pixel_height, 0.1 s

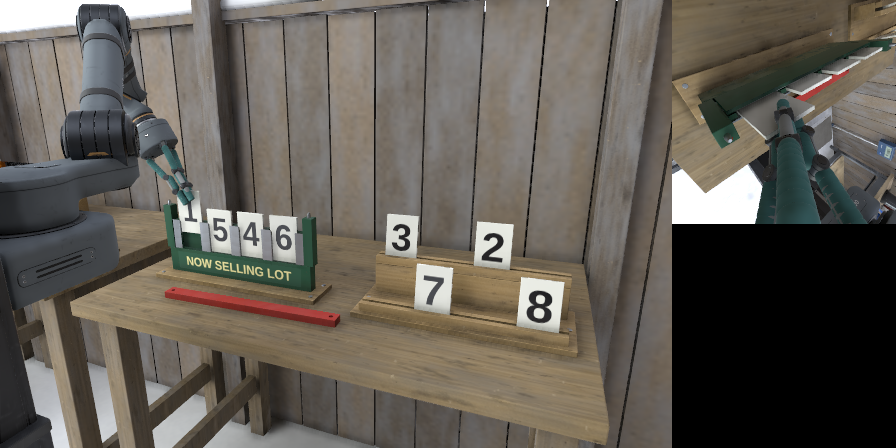R -372 252 1151, 49 85 -22, 87 -46 16, 11. Base. Camera 462, -1 27 96, 100 2 0

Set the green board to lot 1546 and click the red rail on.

R189209179499500501490 B500500500
